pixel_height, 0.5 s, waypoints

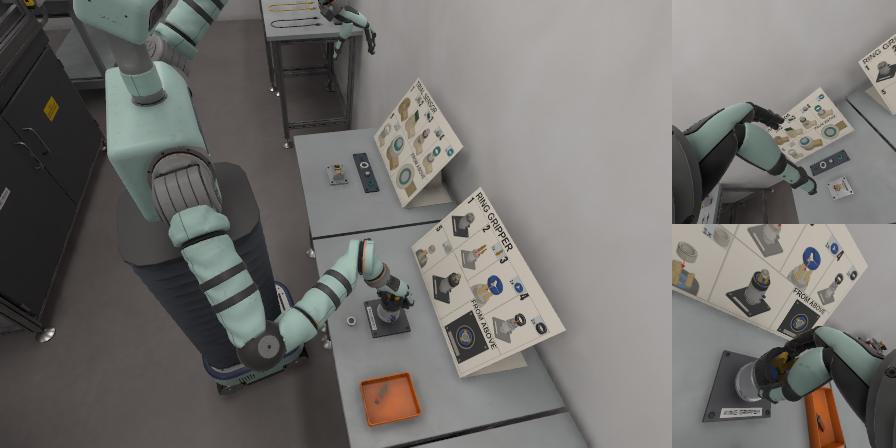R 167 848 429, -1 100 3, 95 2 -32, 51, tips 15 8 105, 17 71 105, 3 71 105. L 53 415 878, 0 100 0, -92 0 -39, 81, tips 13 10 103, 18 -89 104, 3 -90 105. Base. Camera 960, 2 78 63, 100 -2 0

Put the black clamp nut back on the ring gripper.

R392298114499610502485t498515499i500488499m500494499 L353052545 B500500500
